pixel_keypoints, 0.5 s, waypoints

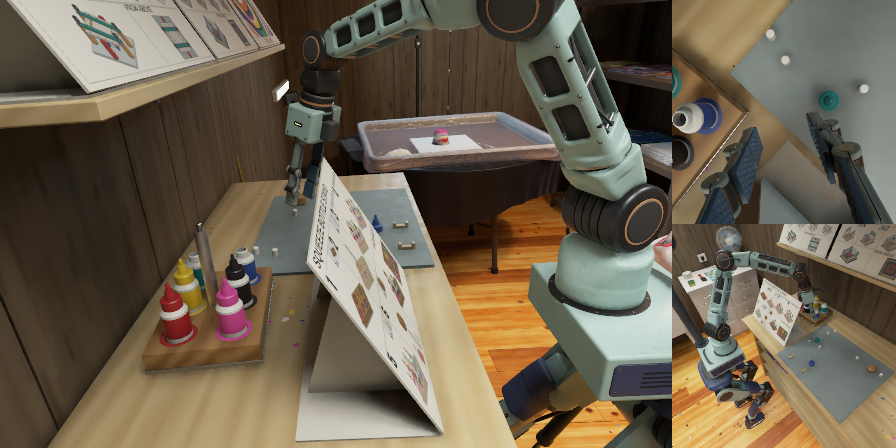R -72 -67 931, -19 85 48, 55 -32 78, 48. Base. Camera 1342, -7 -91 -40

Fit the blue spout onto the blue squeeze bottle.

R540388641519462642532449635 B500500500
